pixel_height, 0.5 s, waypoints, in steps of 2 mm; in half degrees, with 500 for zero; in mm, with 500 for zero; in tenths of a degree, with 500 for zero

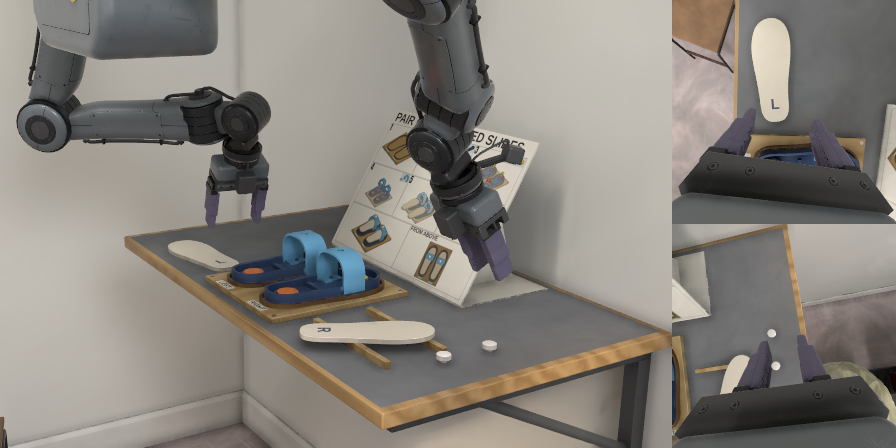R 218 409 1290, 40 88 25, 53 0 -85, 38. L -182 461 1725, -15 94 31, 91 0 42, 76. Base. Camera 1361, 0 26 96, 100 -1 0

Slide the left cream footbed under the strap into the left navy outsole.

R490263476 L217228435507474503500 B500500500
